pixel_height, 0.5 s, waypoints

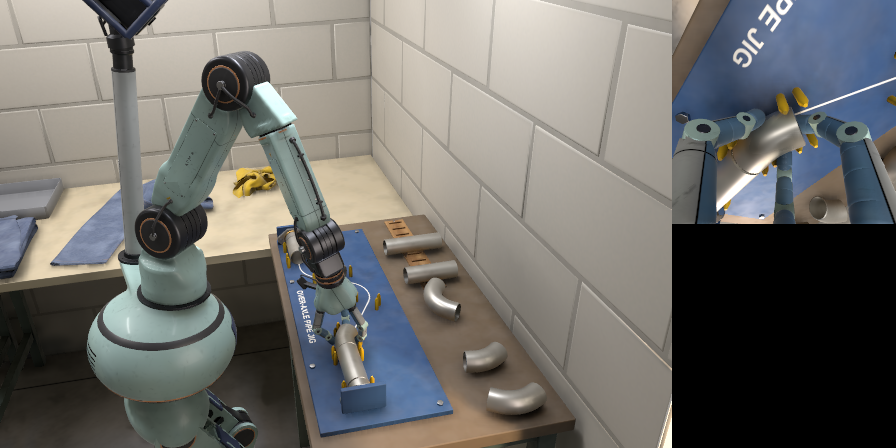R -16 829 1077, 16 98 9, 91 -18 38, 39, tips 0 -31 146, 16 9 143, -28 17 147. Base. Camera 861, -2 46 89, 100 4 0

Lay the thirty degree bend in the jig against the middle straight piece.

R344332031500500500510t500493500i508505501m494503500 B500500500
